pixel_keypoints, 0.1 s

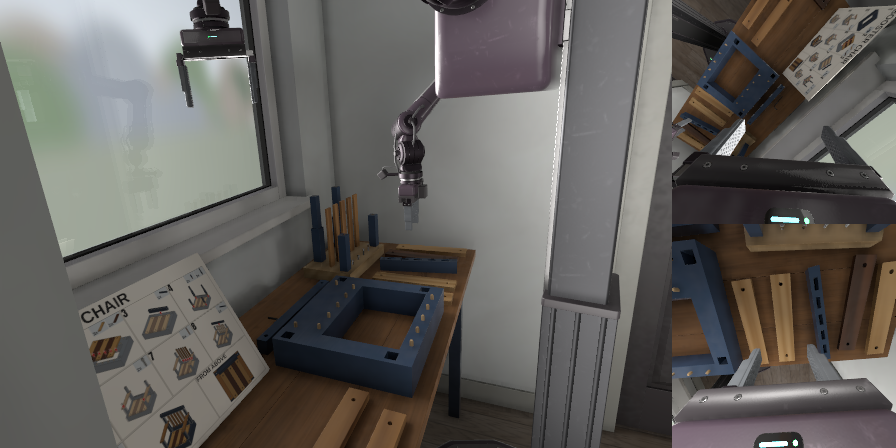R 227 -5 1179, 8 96 28, 41 -29 86, 65. L -220 -242 763, 7 96 29, -97 14 -20, 110. Base. Camera 546, -7 -96 -29

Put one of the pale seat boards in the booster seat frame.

R574462512571526512578513511 L376211500351316500420309500 B500500500
